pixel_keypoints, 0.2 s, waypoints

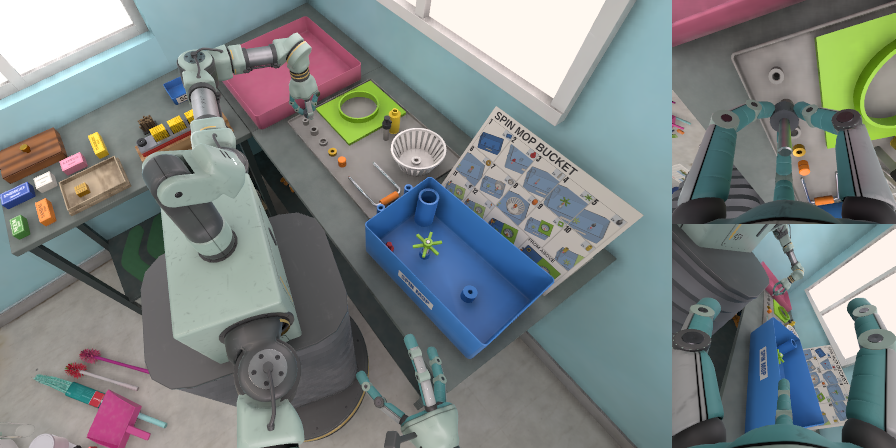R 117 238 657, -32 -76 56, 83 -51 -21, 142, tips 0 -82 147, 71 41 147, -71 41 147. L -96 -387 1283, 9 47 88, 66 -69 30, 26, tips 0 21 146, 18 -10 146, -19 -11 146. Base. Camera 984, -8 -51 -86

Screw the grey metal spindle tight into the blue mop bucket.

R596810499526728499606670499 L475300458485334462479344466t500488494i484509491m515509492 B501501500
